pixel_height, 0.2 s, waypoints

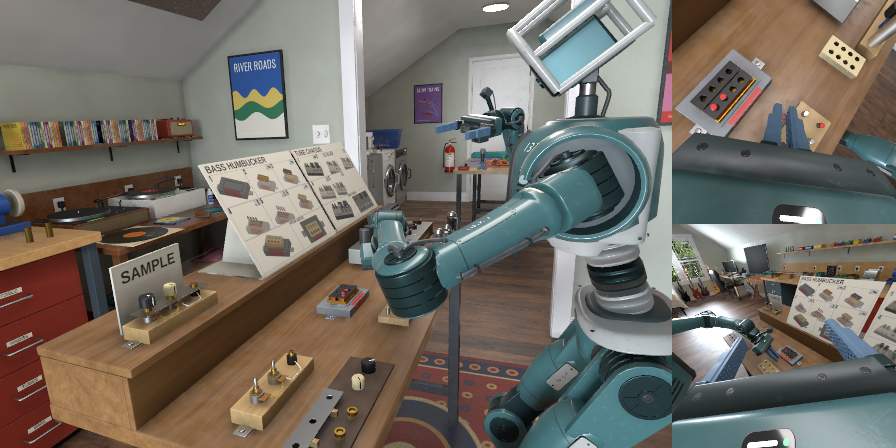R 315 44 1194, -89 13 -43, -45 -13 88, 110. L 96 380 1012, -2 78 62, 100 0 4, 8. Base. Camera 458, -1 23 97, 100 5 0

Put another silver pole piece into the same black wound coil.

R453131414 L362271090500500500492 B500500500
